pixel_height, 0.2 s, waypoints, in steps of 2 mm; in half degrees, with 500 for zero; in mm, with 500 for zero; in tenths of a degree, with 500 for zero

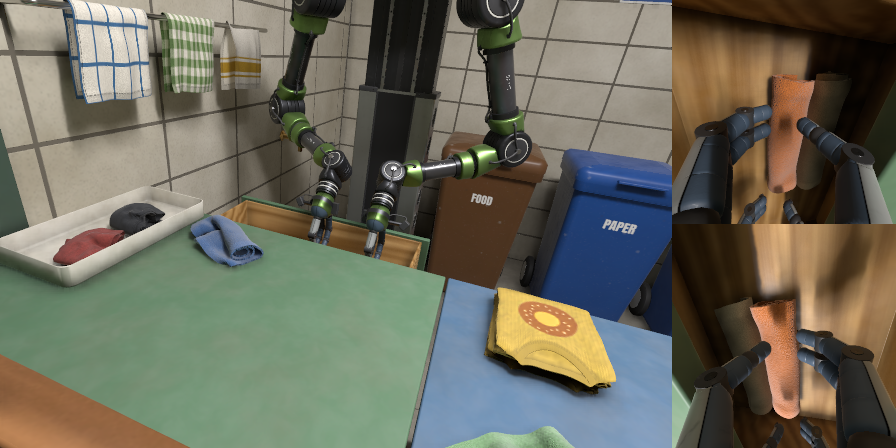R -11 526 964, -7 98 -18, 35 19 92, 28, tips 0 -23 146, 12 22 147, -12 22 146. L 140 526 904, -7 98 -18, -35 -19 -91, 27, tips 0 23 145, 12 -21 147, -12 -22 147. Base. Camera 1273, 4 43 90, 100 -8 0

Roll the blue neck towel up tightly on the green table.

R317234388501500500501t500500499i500500500m500500500 L371248388500500499499t500500500i500499500m500499500
